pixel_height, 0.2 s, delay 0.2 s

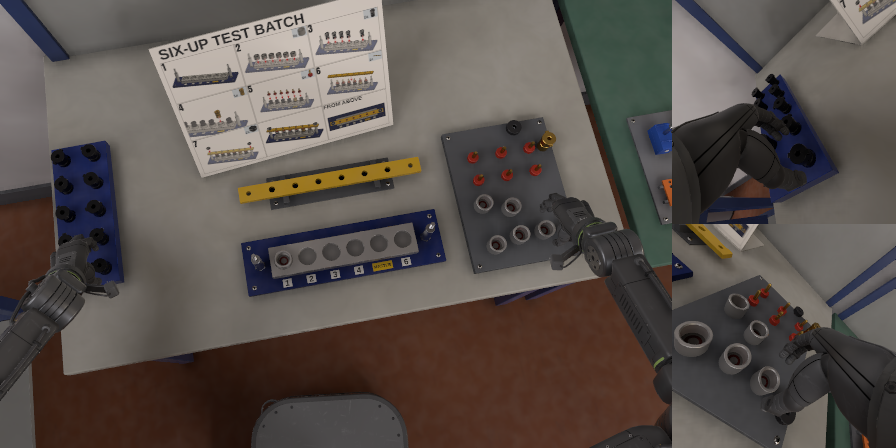R 415 1122 291, 0 100 0, -18 0 98, 55, tips 12 5 105, 20 73 106, 6 72 106, -8 34 55, -18 33 50. L -459 1106 211, -1 100 0, 29 0 -96, 51, tips 13 -7 104, 20 -71 105, 5 -72 105, -8 -33 56, -18 -33 50. Base. Camera 1170, 0 97 25, 100 0 0

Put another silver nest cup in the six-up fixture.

R546227028500501500472t500516500i500487500m500486500r500500500l501500499 L093263064500500500499t500500500i500500500m500501500r500499499l501501499 B500500500
